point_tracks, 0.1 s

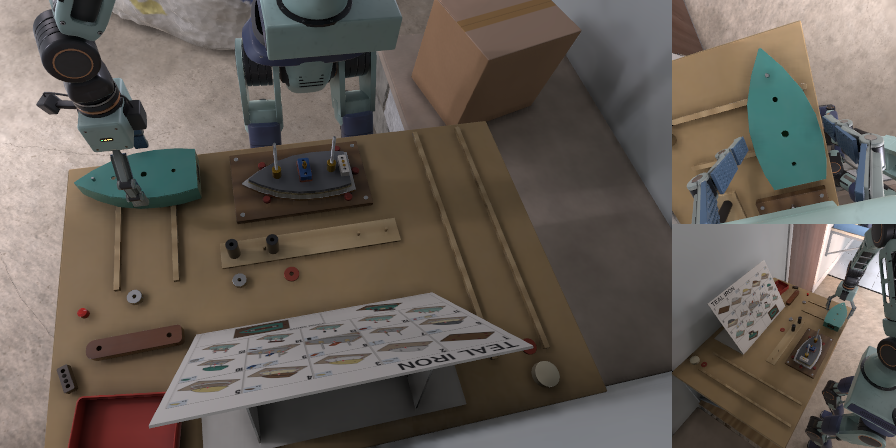R -362 -98 795, -7 46 89, -20 -88 44, 118. Base. Camera 747, 7 -45 -89
0: (114.7, 127.8, 0.688)
1: (139.4, 202.0, 0.765)
2: (139.6, 140.7, 0.825)
base: (0.000, 0.000, 0.000)

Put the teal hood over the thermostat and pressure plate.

0: (119.1, 135.1, 0.707)
1: (142.7, 206.9, 0.783)
2: (142.7, 146.6, 0.843)
